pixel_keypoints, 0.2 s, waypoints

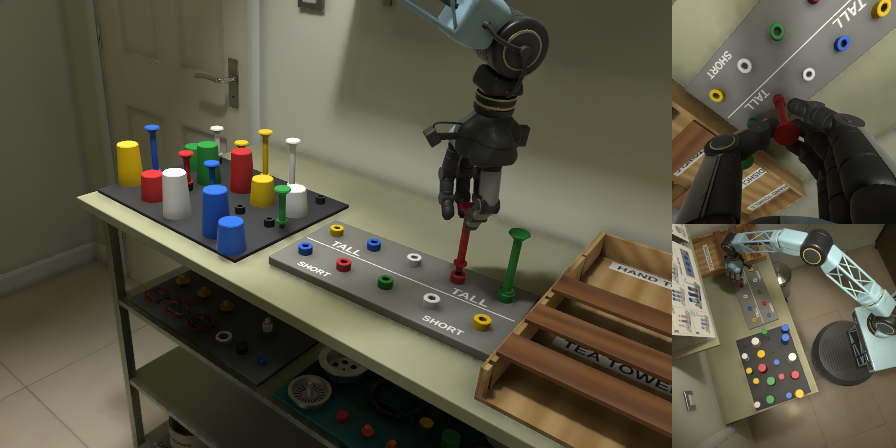R 221 -21 935, -7 84 54, -16 -55 82, 13, tips 0 -18 176, 30 13 178, 0 18 179, -30 13 178. Camera 540, 6 -90 -44

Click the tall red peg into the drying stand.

R646387503633489509629480497t500502499i500501500m500497499r500500500
